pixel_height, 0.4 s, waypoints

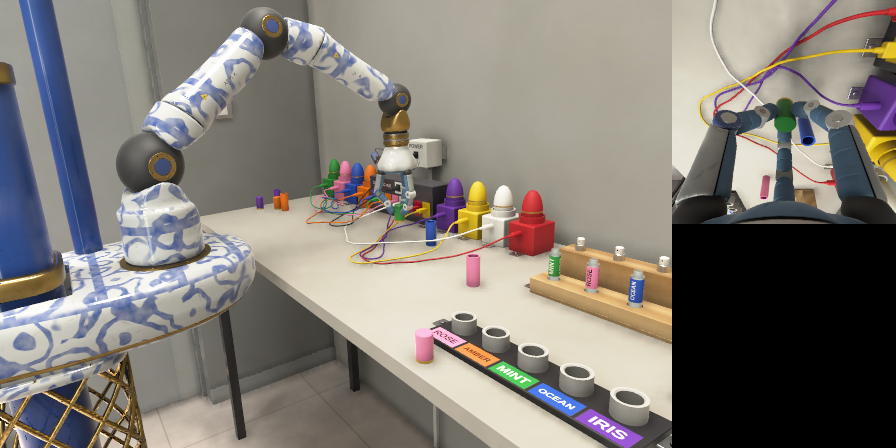R 132 273 1126, 0 100 -1, 100 0 -1, 19, tips 0 -16 146, 16 9 147, -15 10 147. Base. Camera 360, -2 26 97, 100 7 0

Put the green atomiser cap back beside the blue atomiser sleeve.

R398210079501500500486t500507497i486495494m515493493 B500500500
